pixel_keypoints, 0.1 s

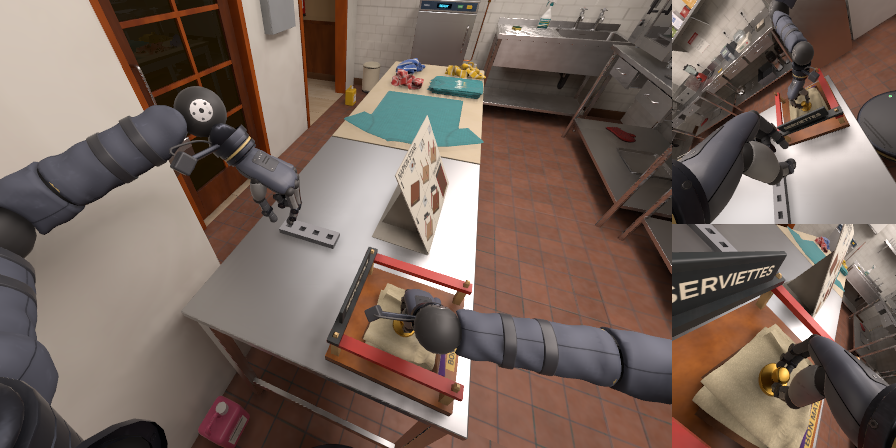R 168 230 645, 0 71 71, 21 -69 69, 20, tips 16 30 124, 23 66 125, 6 64 125, -10 43 56, -22 42 50. L -107 -13 537, 0 71 71, -99 -11 12, 8, tips 15 -30 124, 15 -63 125, 6 -44 74, -10 -40 66, -21 -39 60. Base. Head 14 45. Camera 688, 0 -71 -71

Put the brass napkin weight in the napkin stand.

R580603500569650509569636493t500514496i499492498m500493497r499500500l500500500 L435411499436488500453490499t500500500i500500500m500500500r500500500l499500499 B500500500
